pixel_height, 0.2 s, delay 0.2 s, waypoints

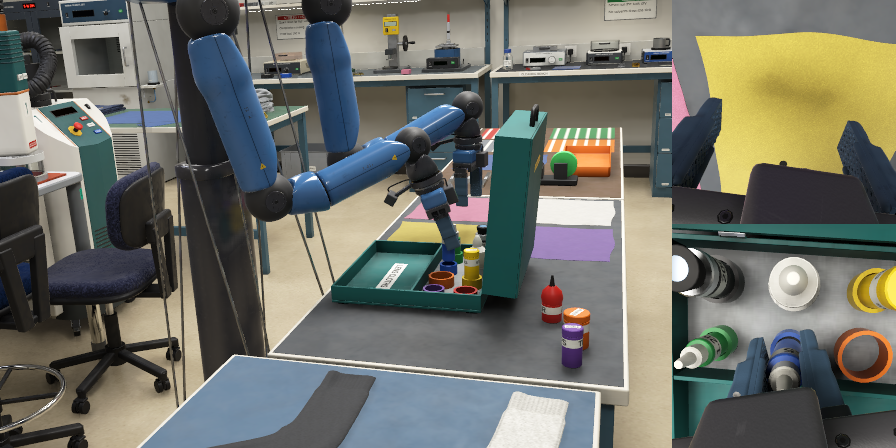R 215 501 1567, 34 94 -3, -9 0 -100, 26. L 303 484 1869, 0 100 0, -48 0 -88, 94. Base. Camera 586, -2 28 96, 100 6 0

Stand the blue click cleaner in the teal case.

R451242081500502500494 L468195102 B499500500
